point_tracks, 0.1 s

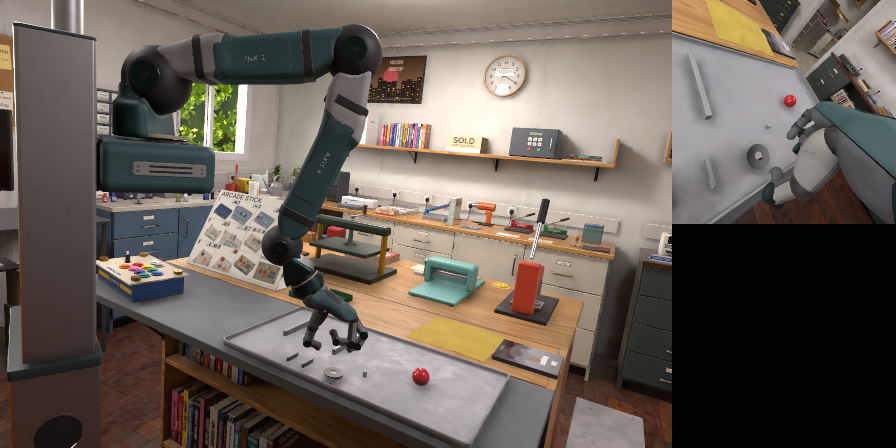R -5 250 863, -9 98 16, 100 9 1, 30, tips 16 16 108, 16 78 108, 6 44 74. Base. Camera 452, 9 -98 -16
0: (338.1, 292.5, 0.844)
1: (319.4, 350.3, 0.863)
2: (345.1, 352.7, 0.863)
3: (0.016, 0.016, 0.108)
4: (0.016, 0.078, 0.108)
5: (0.006, 0.044, 0.074)
base: (0.000, 0.000, 0.000)

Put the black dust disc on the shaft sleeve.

0: (338.4, 295.7, 0.847)
1: (319.8, 353.2, 0.867)
2: (345.5, 355.5, 0.867)
3: (0.015, 0.015, 0.108)
4: (0.016, 0.079, 0.108)
